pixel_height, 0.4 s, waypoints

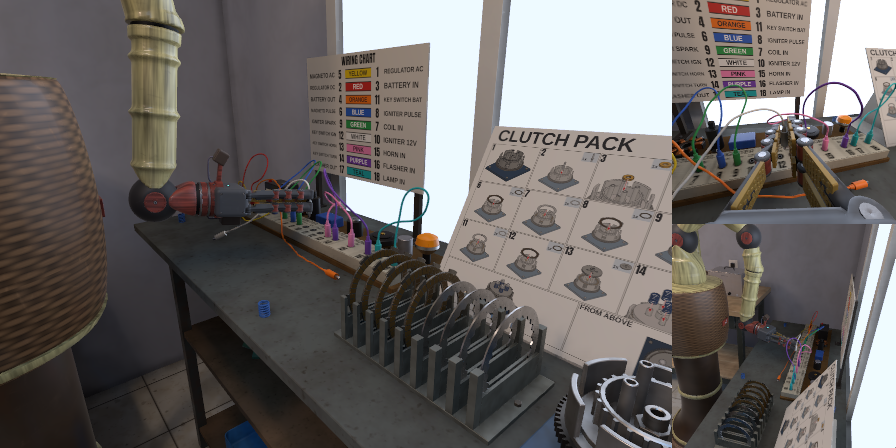R -76 214 816, 90 14 41, 43 -5 -90, 11. Camera 330, -1 31 95, 100 3 0

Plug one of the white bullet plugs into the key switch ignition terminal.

R312207093506497500489
